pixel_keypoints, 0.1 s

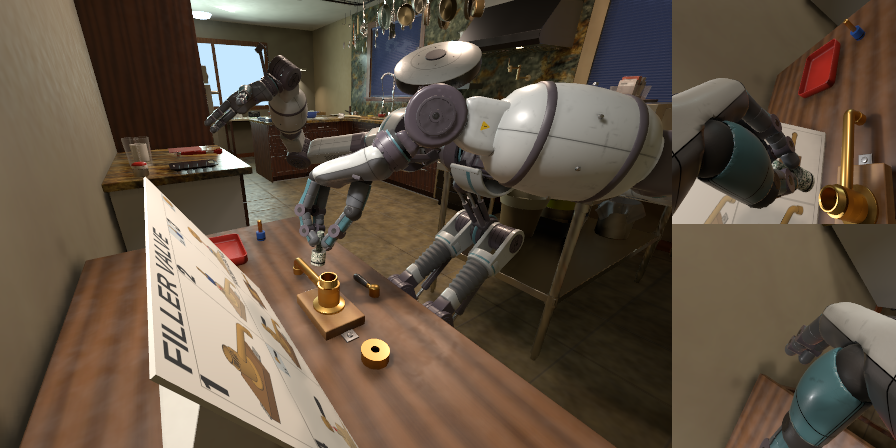R -325 -324 884, -24 69 -69, -80 26 54, 119, tips 21 -14 152, 30 130 154, 6 130 155. L -22 22 518, -30 94 13, 87 33 -37, 0, tips 22 -48 153, 33 -69 155, 8 -68 154. Camera 375, -1 -92 -39

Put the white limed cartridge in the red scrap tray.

R407310500404317500376350500 L485411547470510552461504553t501493497i499504499m500503499
